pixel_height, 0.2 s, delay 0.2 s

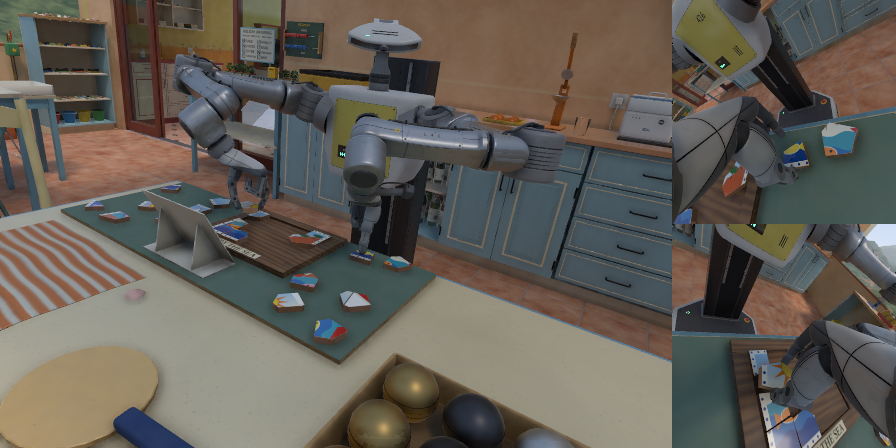R -185 371 1012, 3 100 0, 97 -2 23, 26, tips 14 21 134, 16 77 135, 7 48 68, -11 47 60. L 99 388 870, 0 100 2, -14 2 -99, 33, tips 13 -17 134, 16 -85 135, 7 -47 80, -11 -43 71. Base. Camera 444, 3 37 93, 100 -8 0

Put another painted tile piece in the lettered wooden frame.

R253210056501471501485t500509499i501492498m500500500r500500500 L365245045500499499500t500500500i500500500m500500500r500500499 B500500500
